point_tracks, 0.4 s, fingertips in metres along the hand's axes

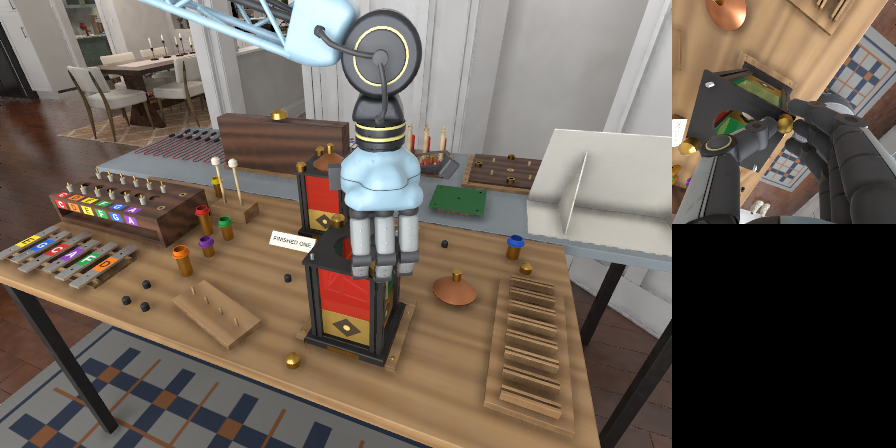R 61 52 532, 4 85 52, 7 52 -85, 20, tips 0 -21 175, 30 13 176, 0 22 178, -30 13 176. Base. Camera 541, -4 -85 -53
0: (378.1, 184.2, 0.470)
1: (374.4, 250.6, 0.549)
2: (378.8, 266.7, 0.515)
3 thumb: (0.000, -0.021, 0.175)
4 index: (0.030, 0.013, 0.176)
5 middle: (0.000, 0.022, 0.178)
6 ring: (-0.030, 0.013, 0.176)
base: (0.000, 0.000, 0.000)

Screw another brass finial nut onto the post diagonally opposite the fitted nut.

0: (379.3, 185.2, 0.469)
1: (380.2, 254.9, 0.541)
2: (374.1, 264.1, 0.522)
3 thumb: (0.000, -0.011, 0.172)
4 index: (0.030, 0.015, 0.177)
5 middle: (0.000, 0.012, 0.175)
6 ring: (-0.030, 0.015, 0.177)
